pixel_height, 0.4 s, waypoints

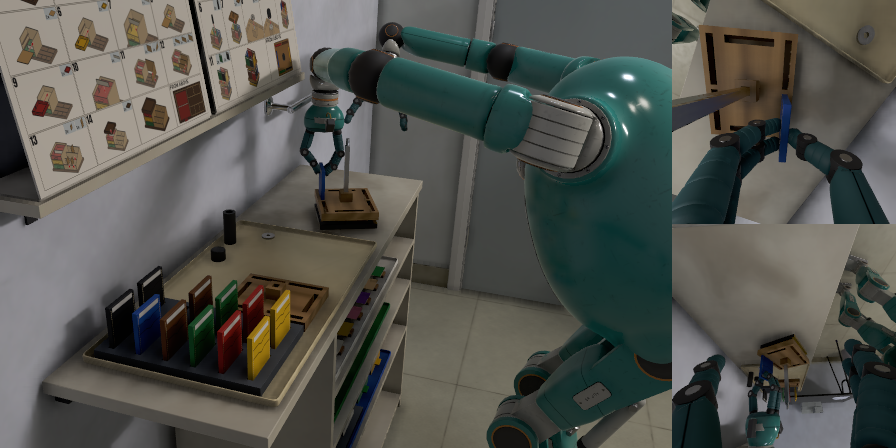R 116 438 1672, -16 82 -54, 95 -1 -30, 126, tips 0 -75 146, 12 74 147, -12 74 147. L -17 498 1467, -2 100 -3, -99 -2 -15, 3, tips 0 10 145, 12 -9 147, -12 -10 146. Base. Camera 611, 1 40 92, 100 -3 0

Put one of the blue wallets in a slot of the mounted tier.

R375120173500500500500 L321166113500500500504t500502500i500497500m500498500 B500500500
